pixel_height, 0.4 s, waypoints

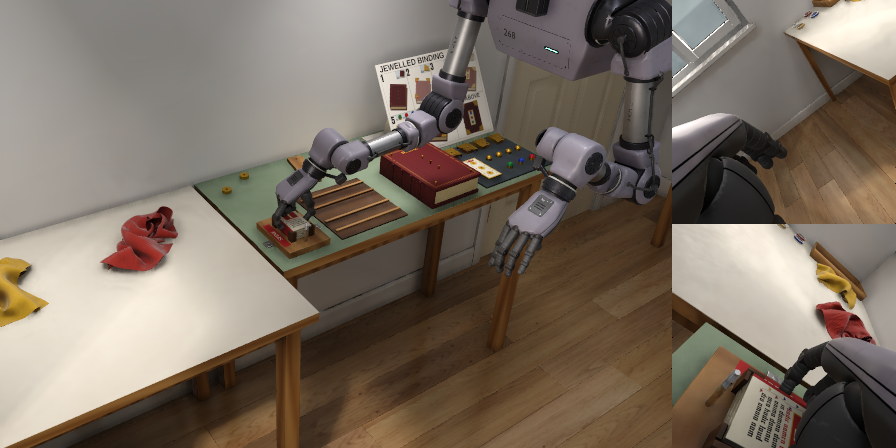R -72 995 1506, -3 100 4, -88 -1 -47, 39, tips 15 10 117, 24 82 118, 5 45 63, -12 43 55, -28 40 51. L 391 802 1126, 0 100 0, 81 0 58, 96, tips 15 12 123, 26 -105 124, 5 -106 125, -16 -106 122, -40 -102 103. Base. Camera 1039, 2 55 83, 100 -4 0

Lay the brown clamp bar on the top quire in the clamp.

R292221044499500500503t500498503i500503503m500498507r500497506l500499504 L517253237t500500500 B500500500
